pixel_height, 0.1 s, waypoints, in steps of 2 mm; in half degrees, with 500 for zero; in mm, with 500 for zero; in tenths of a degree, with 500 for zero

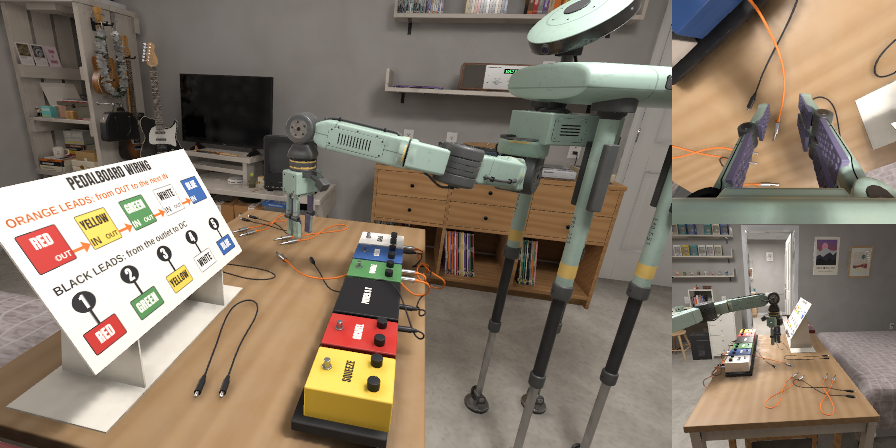R -72 324 890, 0 100 1, -70 0 -71, 35. Base. Camera 1216, 2 33 94, 100 -5 0

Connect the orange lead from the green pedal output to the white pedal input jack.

R286221443500513501500 B500500500
